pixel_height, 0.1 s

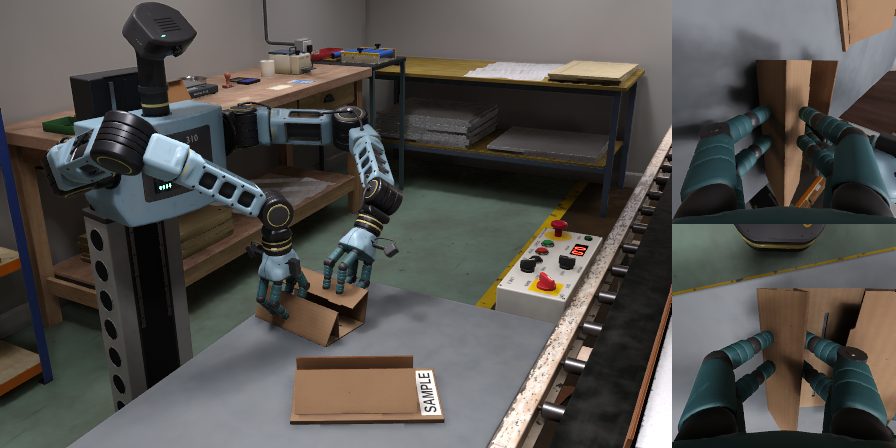R -120 676 1281, 5 100 5, 64 -7 76, 21, tips 19 -17 129, 19 19 131, -19 19 130, -19 -17 128. L -6 651 1312, -43 75 -50, -49 -66 -57, 28, tips 18 23 131, 19 -22 131, -19 -22 131, -19 22 131. Base. Camera 708, -1 36 93, 100 2 0

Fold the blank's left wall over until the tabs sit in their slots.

R285311023502500500485t500509497i500482493m500484494r500514496 L336292051519500484499t500499500i500500500m500500500r500500500 B500500500
